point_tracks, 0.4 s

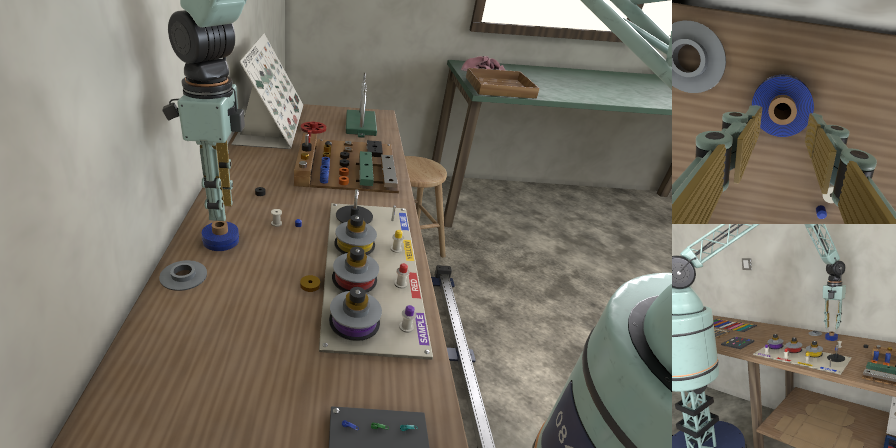R -248 -46 978, -5 83 55, 4 -55 84, 49. Base. Camera 610, 6 -84 -55
0: (213.7, 150.0, 0.912)
1: (215.1, 210.1, 0.949)
2: (223.2, 193.7, 1.007)
base: (0.000, 0.000, 0.000)

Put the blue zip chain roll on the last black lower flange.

0: (212.5, 157.7, 0.919)
1: (212.8, 216.9, 0.956)
2: (221.0, 200.2, 1.014)
